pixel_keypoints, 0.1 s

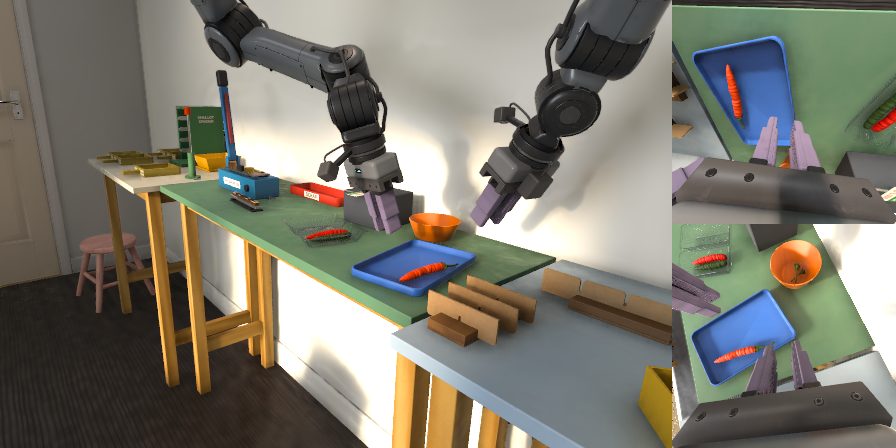R 246 -15 701, -24 68 69, 89 -12 43, 24. L 89 -1 753, 30 89 33, -49 -16 86, 21. Base. Camera 276, 1 -96 -28

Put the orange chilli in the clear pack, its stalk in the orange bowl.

R721405420659498422675491432 L550406448559502458575509457 B500500500
